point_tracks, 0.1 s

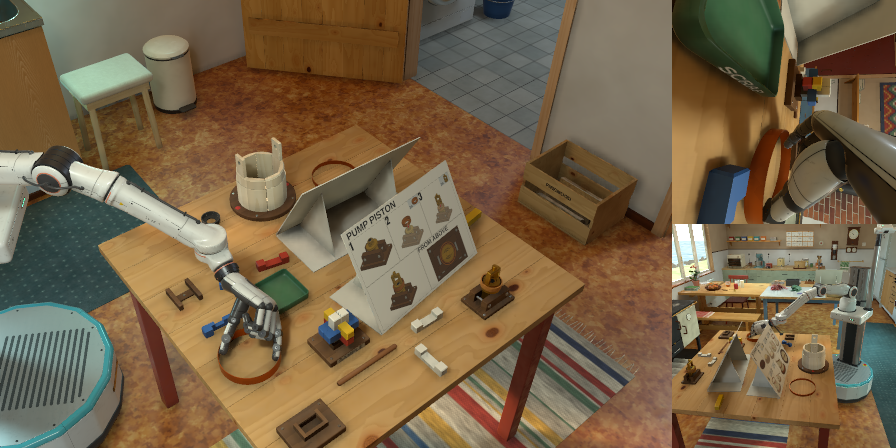R -212 317 1780, -10 99 -13, 99 8 -13, 79, tips 22 -4 178, 22 130 180, 9 61 105, -14 57 94, -30 56 85. Base. Camera 1464, 0 -74 -68
0: (256.2, 301.4, 1.795)
1: (231.7, 347.1, 1.786)
2: (269.8, 351.3, 1.773)
3: (0.022, -0.004, 0.178)
4: (0.022, 0.130, 0.180)
5: (0.009, 0.061, 0.105)
6: (-0.014, 0.057, 0.094)
7: (-0.030, 0.056, 0.085)
base: (0.000, 0.000, 0.000)

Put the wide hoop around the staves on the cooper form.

0: (255.6, 303.2, 1.800)
1: (220.9, 347.2, 1.793)
2: (278.3, 354.3, 1.776)
3: (0.023, -0.038, 0.165)
4: (0.025, 0.162, 0.170)
5: (0.009, 0.062, 0.105)
7: (-0.030, 0.056, 0.084)
